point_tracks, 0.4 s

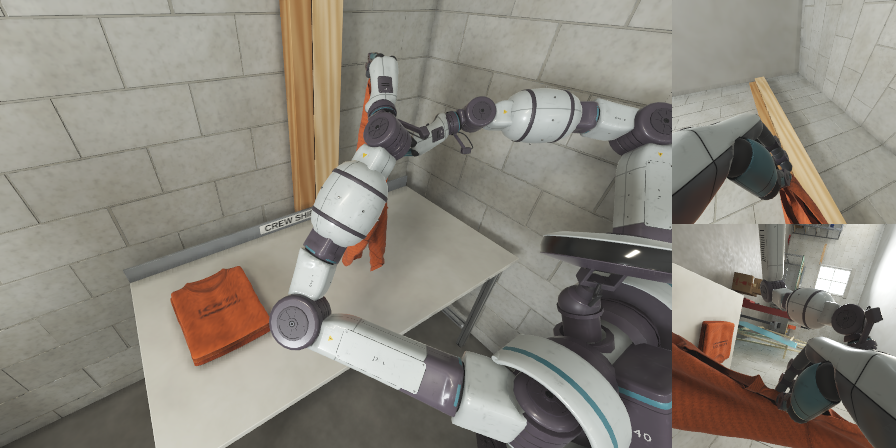R 160 -231 926, -79 -2 61, -53 51 -68, 0, tips 23 54 151, 31 70 154, 6 67 153. L 105 -391 822, -13 -44 89, 1 90 44, 0, tips 22 -53 151, 29 -68 154, 6 -66 153. Base. Camera 1004, 2 -79 -61
0: (427.2, 140.5, 0.853)
1: (389.6, 144.9, 0.933)
2: (386.8, 147.1, 0.919)
3: (0.023, 0.054, 0.151)
4: (0.031, 0.070, 0.154)
5: (0.006, 0.067, 0.153)
10: (386.8, 77.2, 0.716)
11: (374.2, 80.5, 0.827)
12: (374.5, 72.2, 0.818)
13: (0.022, -0.053, 0.151)
14: (0.029, -0.068, 0.154)
15: (0.006, -0.066, 0.153)
base: (0.000, 0.000, 0.000)

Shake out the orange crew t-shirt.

0: (436.6, 118.8, 0.824)
1: (397.0, 126.4, 0.904)
2: (394.3, 128.5, 0.891)
3: (0.024, 0.070, 0.144)
4: (0.029, 0.056, 0.149)
5: (0.007, 0.062, 0.151)
10: (364.4, 84.2, 0.730)
11: (354.9, 86.8, 0.841)
12: (355.0, 78.7, 0.833)
13: (0.024, -0.070, 0.144)
14: (0.029, -0.054, 0.148)
15: (0.006, -0.062, 0.151)
